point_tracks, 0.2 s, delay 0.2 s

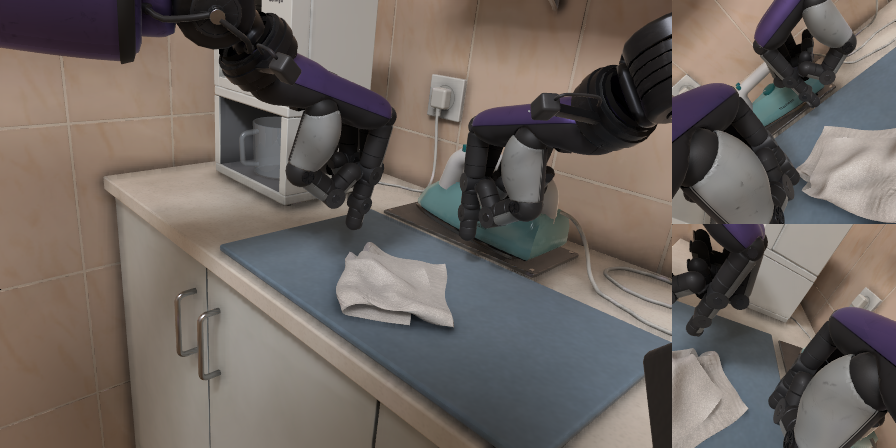R 196 5 800, -23 81 53, -27 -58 77, 0, tips 37 77 141, 30 84 218, 11 76 130, -17 70 116, -39 68 105. L 21 -13 780, 6 88 47, -78 33 -53, 0, tips 36 -77 140, 30 -84 218, 11 -76 130, -18 -70 116, -39 -68 105. Camera 1204, 7 -93 -37
0: (504.6, 152.6, 0.736)
1: (474.9, 230.6, 0.792)
2: (468.5, 222.4, 0.807)
3: (0.037, 0.077, 0.141)
4: (0.030, 0.084, 0.218)
5: (0.011, 0.076, 0.130)
6: (-0.017, 0.070, 0.116)
7: (-0.039, 0.068, 0.105)
10: (346.1, 131.2, 0.724)
11: (344.5, 215.9, 0.775)
12: (355.5, 211.3, 0.785)
13: (0.036, -0.077, 0.140)
14: (0.030, -0.084, 0.218)
15: (0.011, -0.076, 0.130)
16: (-0.018, -0.070, 0.116)
17: (-0.039, -0.068, 0.105)

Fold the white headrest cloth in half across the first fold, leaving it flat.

0: (504.6, 152.7, 0.736)
1: (474.9, 230.6, 0.792)
2: (468.6, 222.5, 0.807)
3: (0.037, 0.077, 0.140)
7: (-0.039, 0.067, 0.104)
10: (350.8, 150.6, 0.737)
11: (369.1, 227.7, 0.794)
12: (379.7, 220.3, 0.802)
